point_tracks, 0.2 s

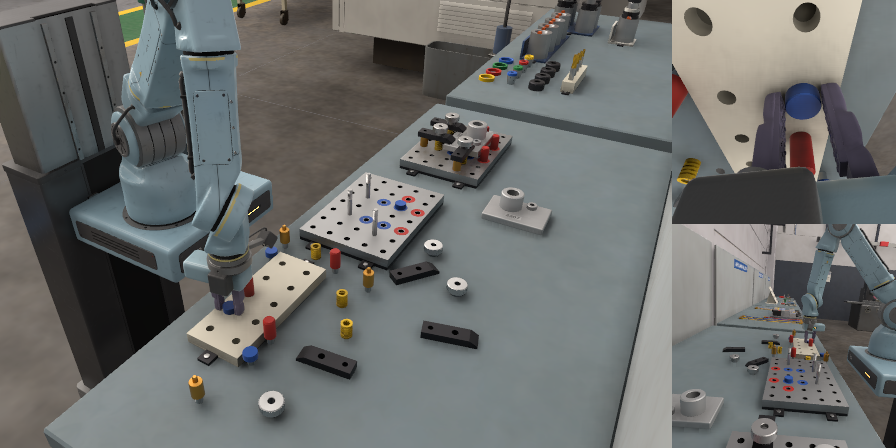R -166 137 931, 0 83 55, -93 -19 30, 25. Base. Camera 667, 0 -83 -56
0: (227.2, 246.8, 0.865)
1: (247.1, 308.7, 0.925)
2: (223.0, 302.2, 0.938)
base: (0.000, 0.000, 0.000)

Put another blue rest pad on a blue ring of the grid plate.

0: (227.2, 246.7, 0.865)
1: (240.3, 306.8, 0.928)
2: (229.7, 303.9, 0.934)
